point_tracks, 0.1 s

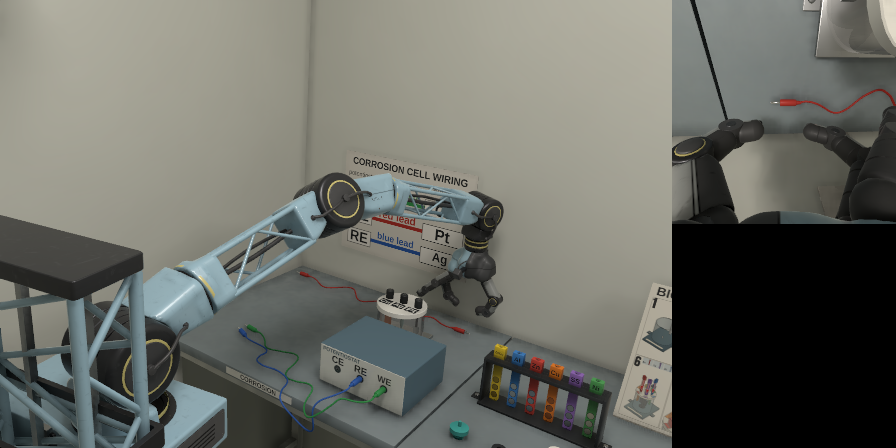R 344 222 1691, -5 92 39, -77 -28 57, 48, tips 0 -37 158, 30 124 157, 0 34 160, -30 124 157. Base. Camera 1597, 5 -95 -31
0: (471.7, 266.7, 1.644)
1: (477.5, 312.1, 1.672)
2: (454.5, 302.9, 1.711)
3: (0.000, -0.037, 0.158)
4: (0.030, 0.124, 0.157)
5: (0.000, 0.034, 0.160)
6: (-0.030, 0.124, 0.157)
base: (0.000, 0.000, 0.000)

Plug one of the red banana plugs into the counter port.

0: (474.2, 273.8, 1.656)
1: (480.1, 318.6, 1.685)
2: (457.3, 309.4, 1.723)
3: (0.000, -0.037, 0.159)
6: (-0.030, 0.124, 0.158)
